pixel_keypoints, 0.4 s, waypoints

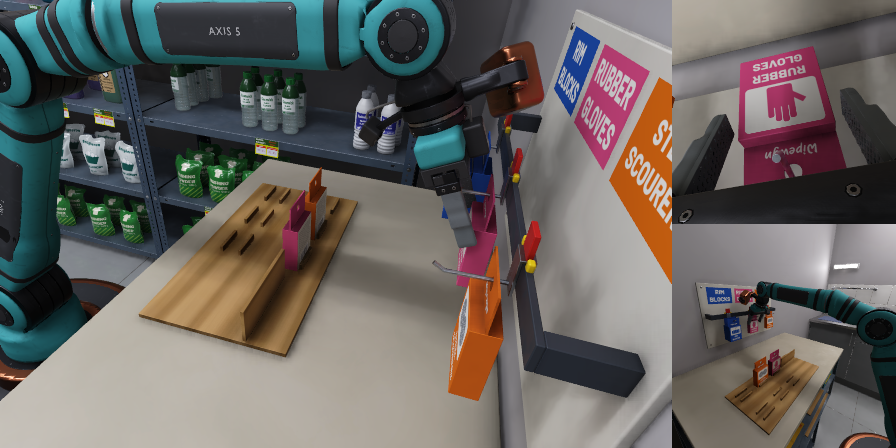R 160 -10 500, 38 84 39, 28 -51 81, 84. Camera 481, 6 -83 -55

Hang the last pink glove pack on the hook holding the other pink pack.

R479330667503474664521426641
